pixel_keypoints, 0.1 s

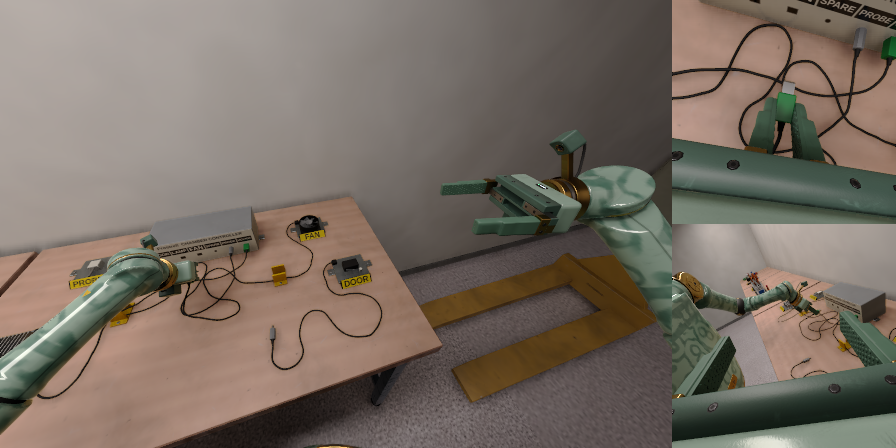R 199 -30 351, -100 5 6, 2 -54 84, 110. L -408 151 620, -15 29 95, 96 -20 21, 17. Base. Camera 615, 0 -75 -67

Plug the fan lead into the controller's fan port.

R706464500647505500609445500 L332559575358566558351568564 B500500500
